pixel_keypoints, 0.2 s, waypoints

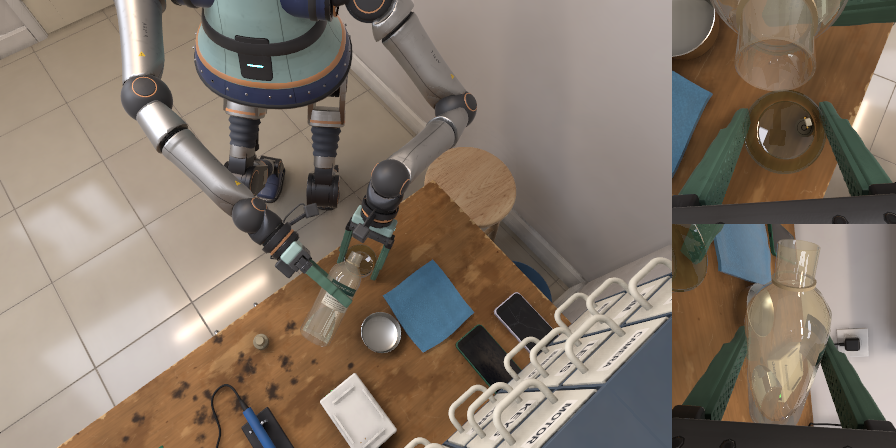R 13 135 784, 74 67 9, 8 4 -100, 62. L 47 90 882, -22 75 63, -91 -39 16, 66. Camera 864, 1 -39 -92

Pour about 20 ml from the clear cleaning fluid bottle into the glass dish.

R463538520505599510512605528 L536499501505551500537573502
